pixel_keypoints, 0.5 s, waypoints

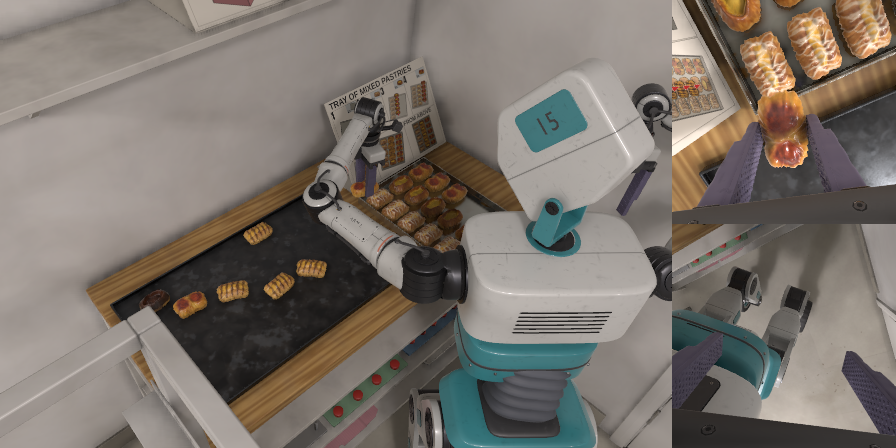R 583 -35 1248, -13 79 60, 98 0 22, 128. L 84 -110 1619, 0 70 72, 42 65 -63, 47. Base. Camera 1183, 0 -70 -72

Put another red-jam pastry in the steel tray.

R780407500 L599392503601449505587432500 B500500500
